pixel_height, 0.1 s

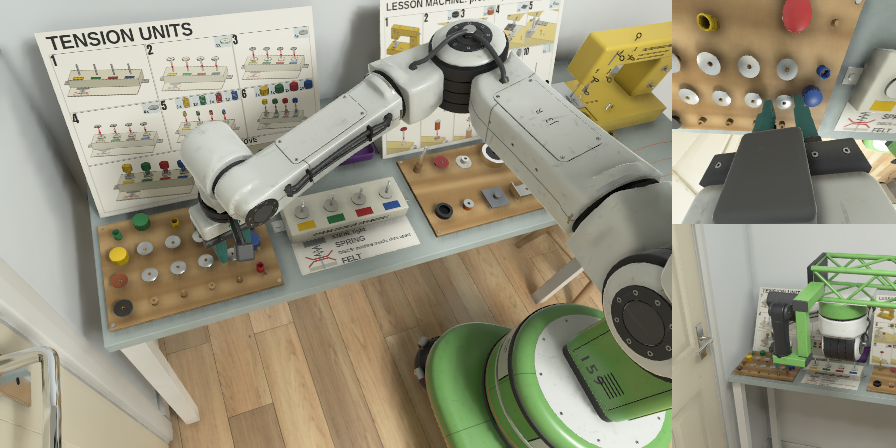R -95 674 380, 0 100 0, 82 0 57, 29. Base. Camera 704, 10 83 54, 99 -12 0

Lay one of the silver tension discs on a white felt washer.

R231250019500500500500 B500500500
